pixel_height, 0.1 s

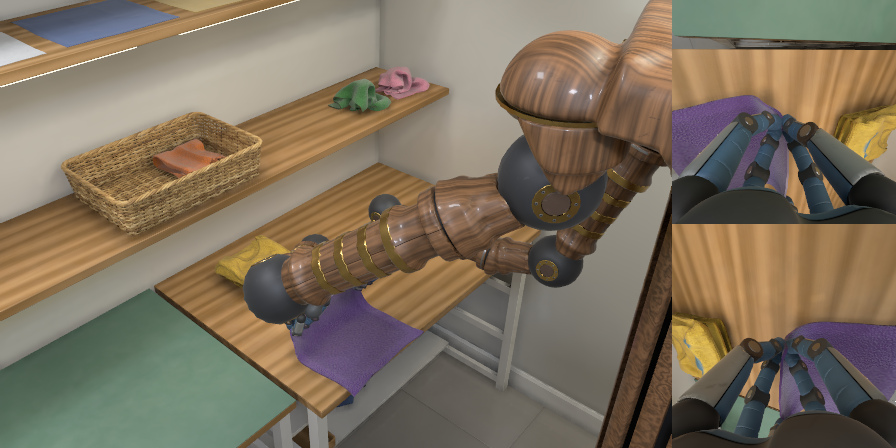R 28 1105 1389, -24 94 24, -1 24 -97, 2, tips 0 -9 180, 10 4 179, 0 12 181, -11 -2 183. L -136 1107 1222, -24 94 22, -97 -24 -5, 0, tips 0 6 181, 11 -4 178, 2 -13 184, -11 -2 181. Base. Camera 1196, -2 55 83, 100 3 0

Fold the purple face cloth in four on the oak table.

R361280097505500506498t500534475i457496463m501451458r550502455 L297324095505500505500t500463473i459504466m498554455r548502458 B500500500
